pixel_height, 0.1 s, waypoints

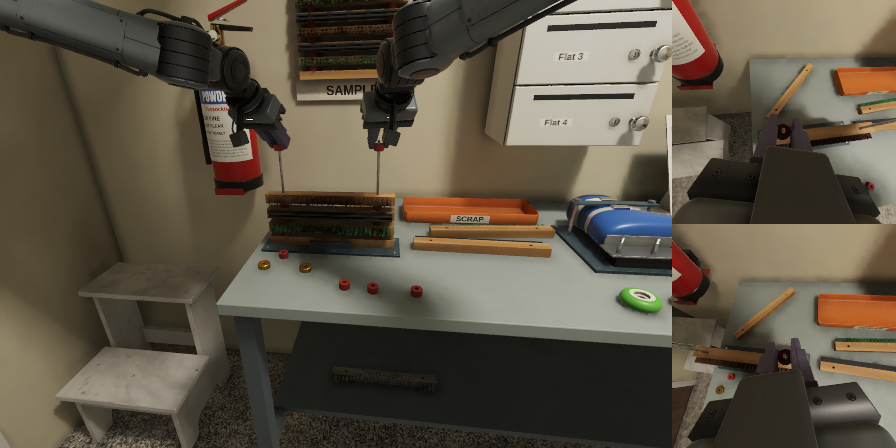R 87 144 745, -9 71 70, 99 0 13, 21. L -131 145 774, 28 70 65, 92 0 -39, 21. Base. Camera 402, -1 41 91, 100 3 0

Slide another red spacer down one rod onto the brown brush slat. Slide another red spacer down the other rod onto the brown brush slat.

R377160212500500500491 L280160211499500500491 B500500500
